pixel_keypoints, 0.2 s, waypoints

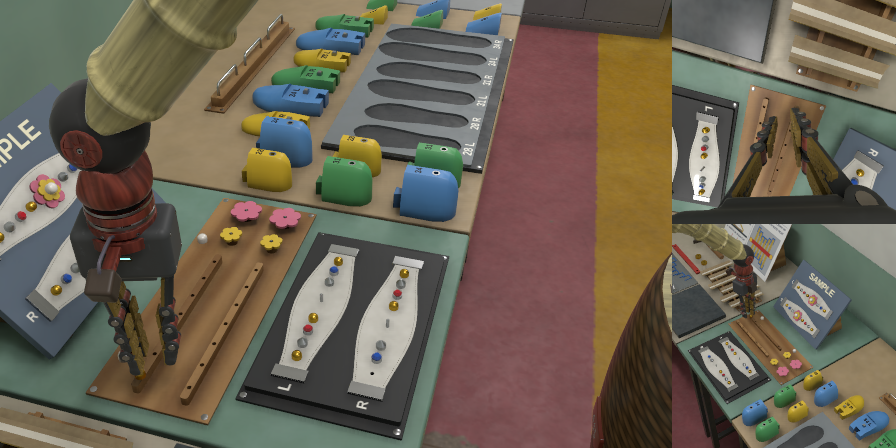R -199 135 785, 0 79 62, -100 2 -2, 21. Camera 651, 0 -79 -62

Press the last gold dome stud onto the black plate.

R283565504321687503284688503
